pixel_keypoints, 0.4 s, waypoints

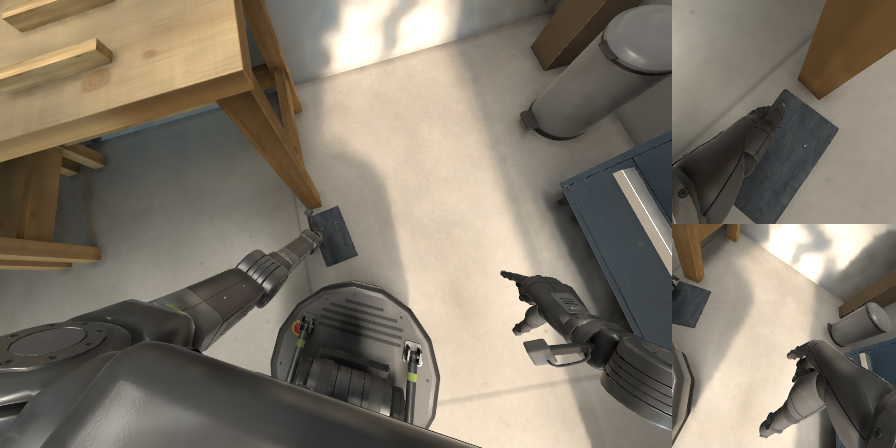R 378 165 482, 7 40 91, 7 -91 40, 72, tips 15 -12 123, 15 106 124, 6 44 75, -10 40 66, -22 38 60. L -23 24 979, 73 -13 67, 68 -2 -74, 32, tips 56 -104 75, 27 -143 97, 7 -158 95, -15 -146 96, -39 -123 85. Base. Head 15 50. Camera 1011, -12 -22 -97

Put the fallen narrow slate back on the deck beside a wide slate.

R719602500677644502668583497t500500500i500500500m500500499r500500500l500500500 L467518475493512476488511467t501500500i500500500m496526524r497502502l500500500 B500500500
